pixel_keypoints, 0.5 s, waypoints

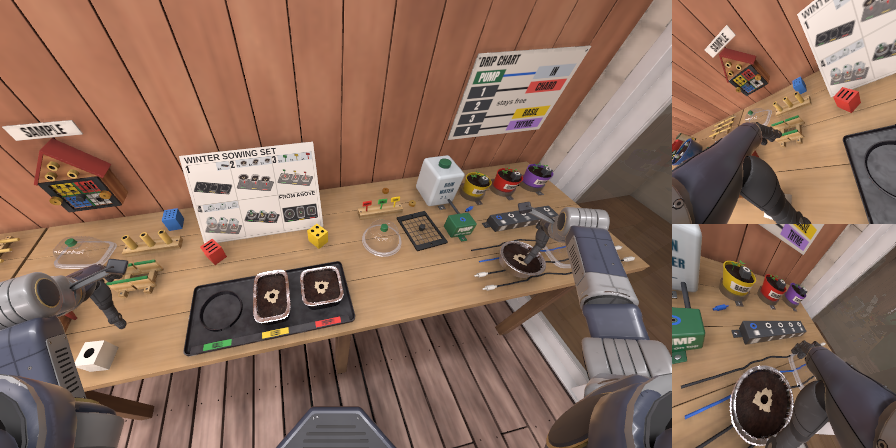R 587 63 771, 0 66 75, 64 -57 51, 96, tips 15 -34 109, 21 127 110, 4 128 111, -13 128 107, -30 123 86. L -479 164 567, 0 66 75, 57 62 -54, 96, tips 15 20 119, 21 -112 121, 4 -114 121, -13 -115 117, -29 -112 97. Base. Head 0 49. Camera 1548, 0 -66 -75

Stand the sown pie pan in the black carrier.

R701511575675565570684530564t500500500i500500500m500500499r500500500l500500501 L242567501t500500500i501496497m500500500l500499500 B500500500
